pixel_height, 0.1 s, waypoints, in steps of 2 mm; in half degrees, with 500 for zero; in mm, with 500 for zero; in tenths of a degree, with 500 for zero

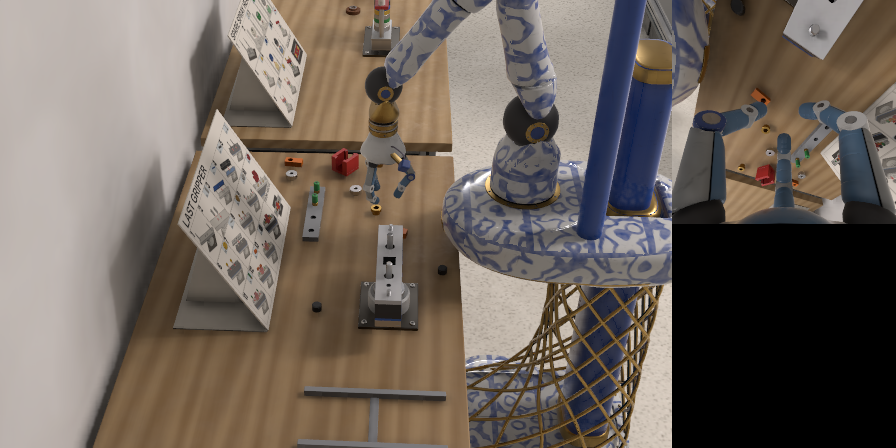R 80 1140 1641, 0 100 -2, -100 1 7, 42, tips 0 -30 146, 24 14 146, -24 14 145. Base. Camera 2142, -1 60 80, 100 2 0

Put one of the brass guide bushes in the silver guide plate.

R382173491502500499506t500498500i503502501m497502501 B500500500
